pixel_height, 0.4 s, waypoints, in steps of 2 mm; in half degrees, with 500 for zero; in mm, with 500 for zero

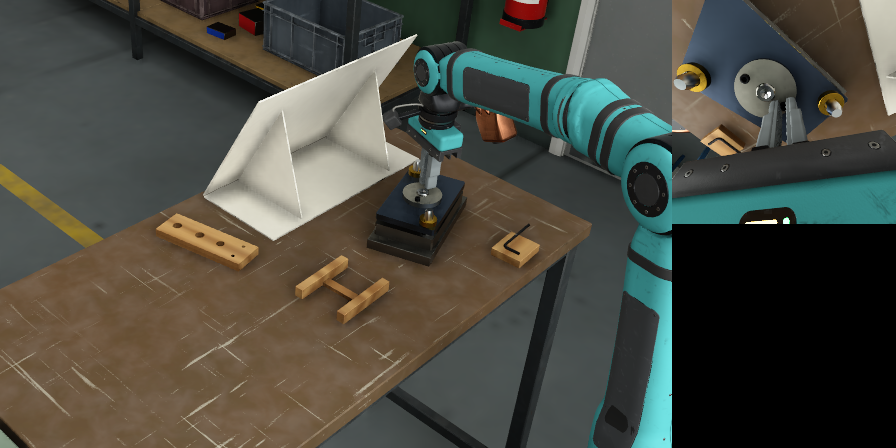R 224 923 1462, 0 100 0, -46 0 89, 8. Camera 1831, 3 58 82, 100 -6 0

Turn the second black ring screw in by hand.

R427178454500501499512
